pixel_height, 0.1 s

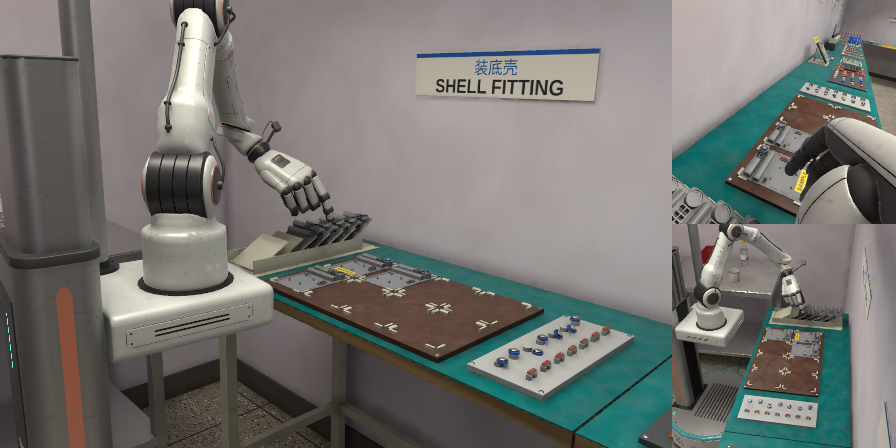R -60 331 1541, 32 90 28, 73 -5 -68, 73, tips 21 2 177, 21 131 178, 9 62 105, -14 57 94, -31 56 84. Base. Camera 456, 0 23 97, 100 -2 0

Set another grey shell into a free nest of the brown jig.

R297212116505500496501t500500500i500500500m500500499r500500499l500500500 B500500500
